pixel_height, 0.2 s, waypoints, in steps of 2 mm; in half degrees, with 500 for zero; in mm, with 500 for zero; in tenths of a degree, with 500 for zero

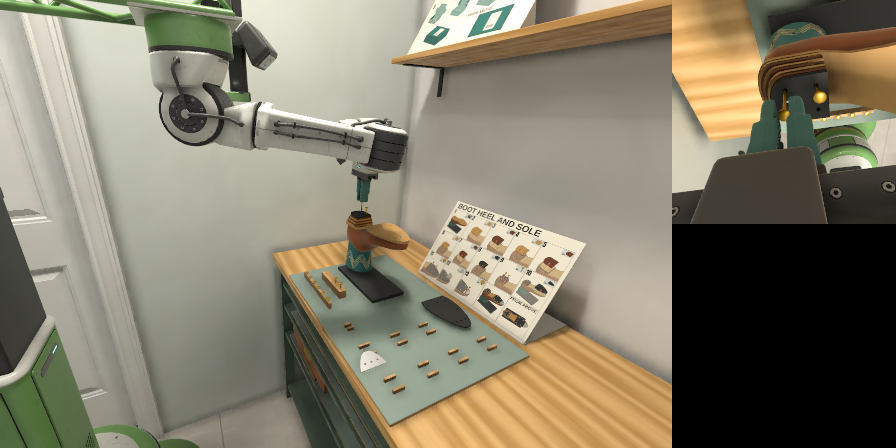R 97 279 1026, -4 100 1, 44 2 -90, 11. Base. Camera 1365, 1 35 94, 100 -2 0

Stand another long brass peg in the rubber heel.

R361201535500500499496 B500500500
